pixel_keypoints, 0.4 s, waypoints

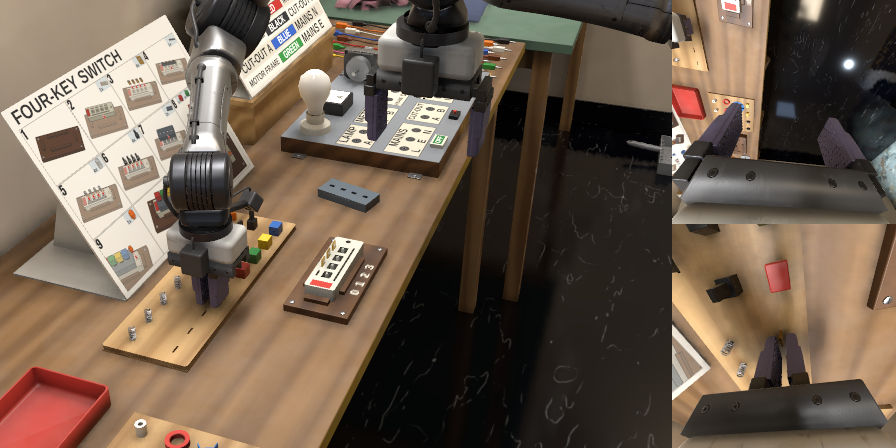R -169 92 1175, 0 85 53, 94 18 -29, 10. L 93 -96 886, 0 85 53, 94 18 -29, 94. Base. Camera 1528, 0 -85 -53

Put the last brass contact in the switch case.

R369488500370597499383601501 L595191500 B500500500
